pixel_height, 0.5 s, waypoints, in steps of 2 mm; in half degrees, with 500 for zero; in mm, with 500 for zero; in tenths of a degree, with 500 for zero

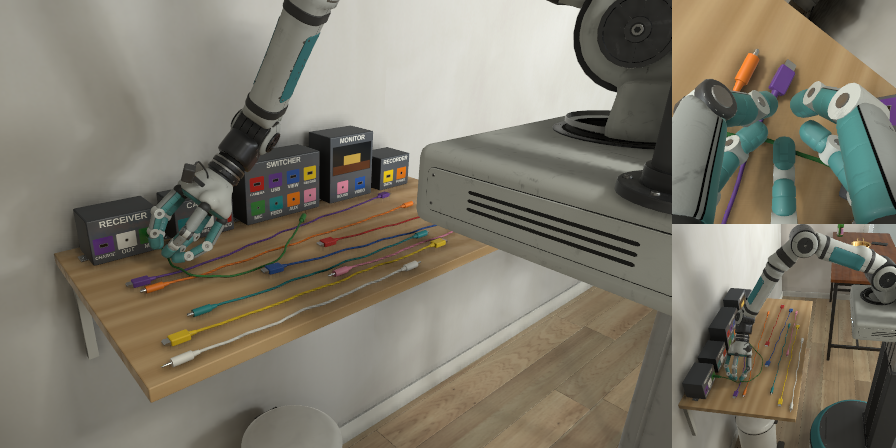R -279 365 783, -56 71 -43, -40 23 89, 26, tips 0 -21 146, 20 -6 147, 12 17 147, -12 17 147, -20 -6 147. Base. Camera 1336, 0 38 93, 100 -1 0

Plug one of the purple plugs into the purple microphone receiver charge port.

R156253482501501501499t500499500i500500500m501500500r499500500l500500500 B500500500
